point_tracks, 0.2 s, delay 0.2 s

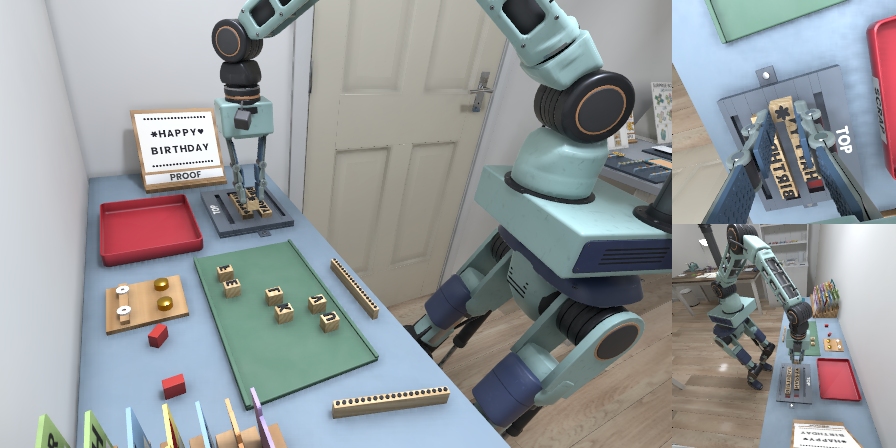R -176 -69 789, -3 87 49, -90 19 -39, 23. Base. Camera 427, 9 -87 -48
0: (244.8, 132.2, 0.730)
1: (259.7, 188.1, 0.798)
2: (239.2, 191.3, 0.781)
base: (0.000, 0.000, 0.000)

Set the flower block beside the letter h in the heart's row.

0: (226.4, 119.8, 0.817)
1: (240.0, 170.9, 0.885)
2: (225.8, 173.2, 0.871)
